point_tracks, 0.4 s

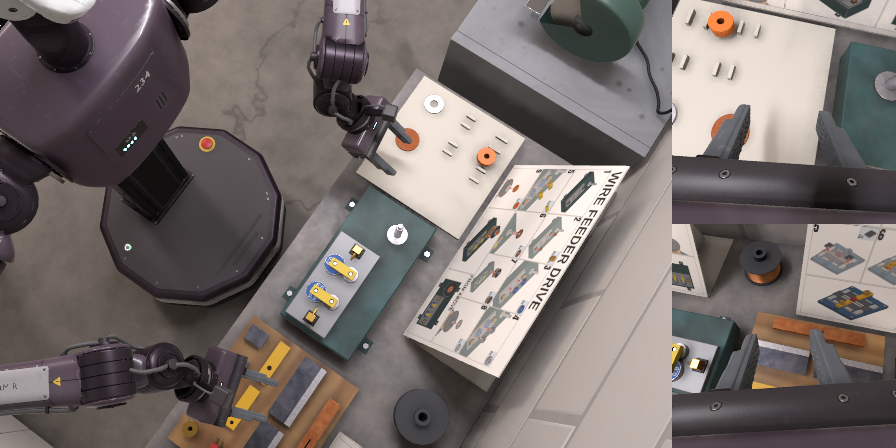R -117 284 1149, 69 37 63, -30 93 -22, 47. L 118 -135 1370, 60 45 66, -45 87 -19, 61. Base. Camera 1401, 0 -23 -97
0: (203.4, 381.4, 1.074)
1: (269.4, 378.0, 1.156)
2: (256.3, 418.5, 1.142)
10: (360.5, 119.3, 1.291)
11: (386.9, 171.3, 1.362)
12: (404.9, 135.4, 1.378)
base: (0.000, 0.000, 0.000)

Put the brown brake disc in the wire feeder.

0: (203.4, 381.5, 1.074)
1: (269.4, 378.2, 1.156)
2: (256.2, 418.6, 1.142)
10: (368.0, 110.6, 1.317)
11: (403.1, 153.1, 1.392)
12: (409.1, 114.6, 1.410)
